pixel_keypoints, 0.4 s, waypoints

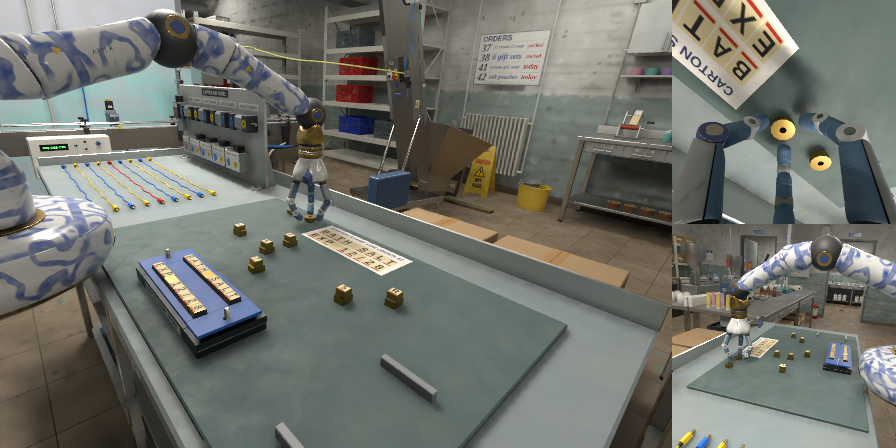R -69 -28 948, -4 94 35, -87 -20 46, 41, tips 0 -28 146, 24 14 147, -25 14 146. Base. Camera 346, 4 -93 -35

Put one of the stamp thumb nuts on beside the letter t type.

R473419504478487510469485496t500505500i493496500m508495500 B500500500
